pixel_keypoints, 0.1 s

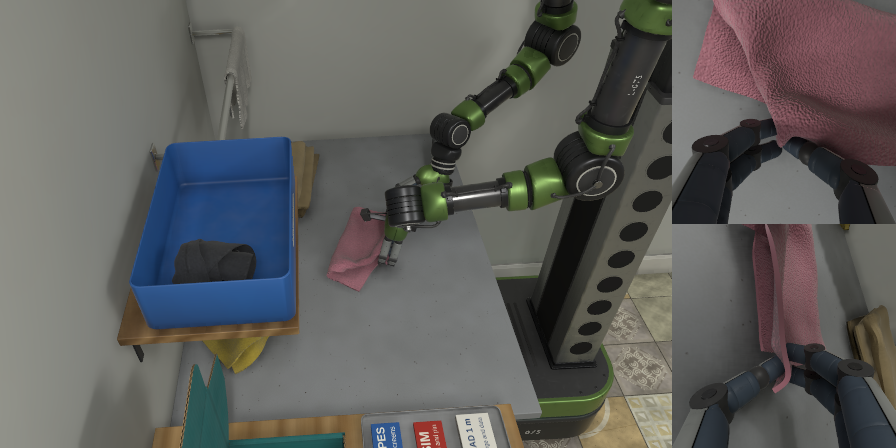R 157 -36 1445, -73 62 26, -68 -67 -29, 0, tips 0 -6 141, 12 7 144, -12 6 144. L 121 73 1330, -14 69 71, 24 -67 70, 0, tips 0 6 142, 12 -10 145, -12 -8 145. Base. Camera 1001, -3 -73 -68

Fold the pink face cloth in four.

R599433501566484502559473500t500515492i500490495m500488494 L564492500t500484492i500515494m500514494 B500500500
